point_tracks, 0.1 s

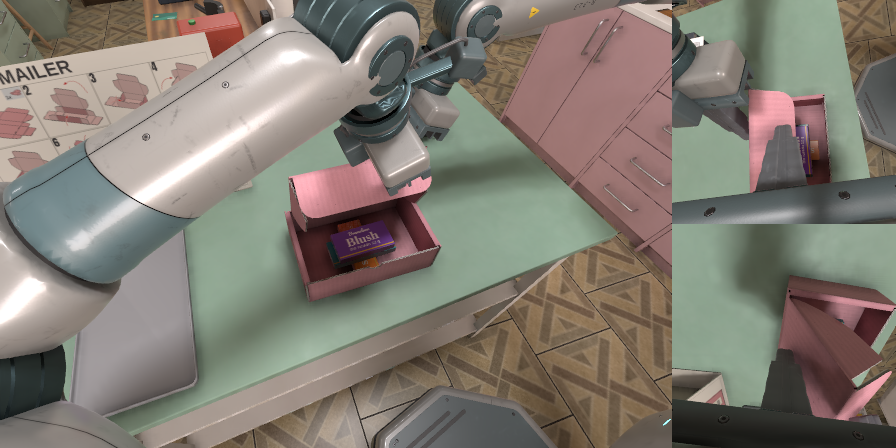R 68 -94 575, -36 63 69, 31 78 -55, 0. L 85 -62 471, 28 26 92, 38 85 -36, 0. Base. Camera 552, 0 -58 -82
0: (409.5, 110.4, 0.492)
1: (371.8, 165.6, 0.581)
2: (376.0, 173.5, 0.570)
10: (382.5, 137.6, 0.360)
11: (397.8, 185.5, 0.467)
12: (391.5, 174.3, 0.474)
base: (0.000, 0.000, 0.000)

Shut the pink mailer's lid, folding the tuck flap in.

0: (411.9, 118.2, 0.491)
1: (373.8, 172.4, 0.579)
2: (378.2, 180.6, 0.568)
10: (387.0, 167.4, 0.369)
11: (401.2, 208.1, 0.476)
12: (395.0, 196.8, 0.484)
